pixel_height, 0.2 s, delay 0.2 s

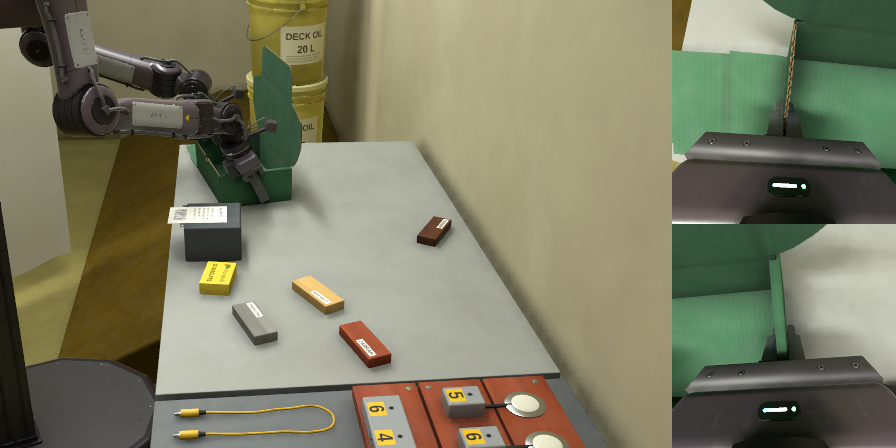R -145 755 1743, 38 91 15, 36 0 -93, 9. L -241 755 1969, 36 92 15, 36 1 -93, 3. Base. Camera 776, 1 43 90, 100 -3 0

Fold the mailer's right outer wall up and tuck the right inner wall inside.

R261199009500500498496 L226127095492500509552 B500500500
